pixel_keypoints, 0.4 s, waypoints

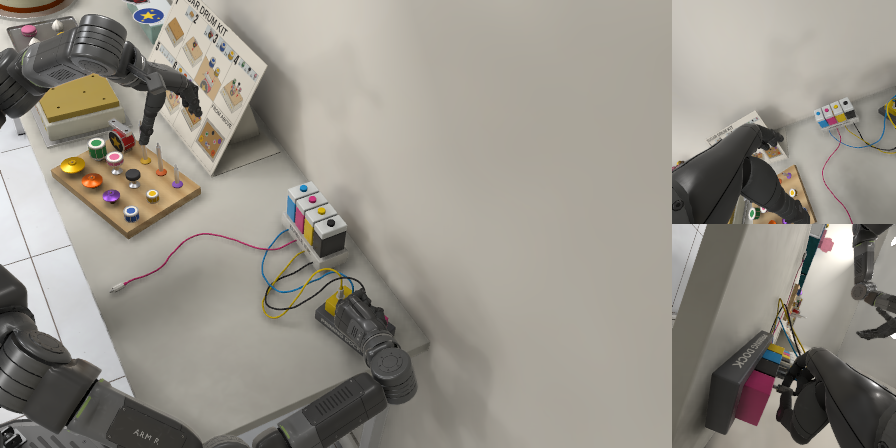R 58 152 1377, 31 -37 87, -92 -36 17, 0, tips 14 37 105, 19 56 107, 7 45 63, -10 44 55, -22 42 51. L -290 -176 1261, -8 70 71, -64 51 -58, 96, tips 15 12 123, 21 -106 124, 4 -106 125, -13 -107 122, -28 -104 102. Base. Camera 1160, 8 -70 -71

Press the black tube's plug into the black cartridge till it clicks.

R510654489536611489523603490t504512494i503487492m500500498r499501499l500501499 L328261499308370499359328499 B500500500
